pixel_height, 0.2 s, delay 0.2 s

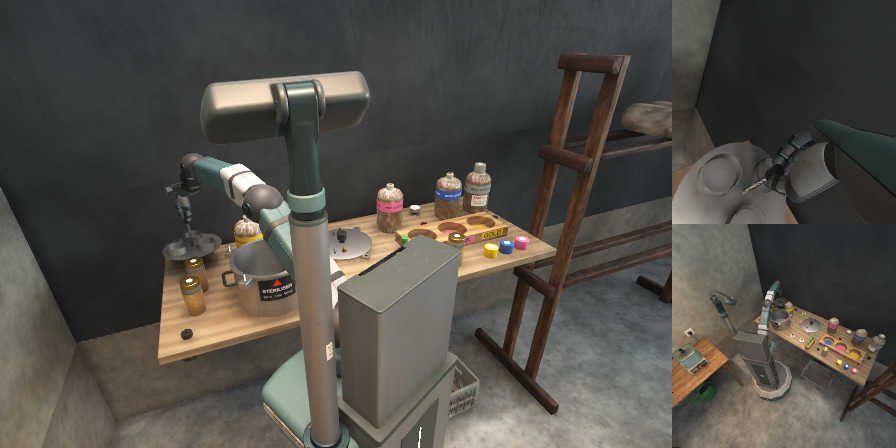R -540 562 1169, -3 100 -3, -66 0 75, 11, tips 15 34 124, 24 61 125, 6 59 125. Base. Camera 762, -2 46 89, 100 4 0

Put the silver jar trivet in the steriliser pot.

R184210224500500500489t503524491i498487495m500489495 B500500500
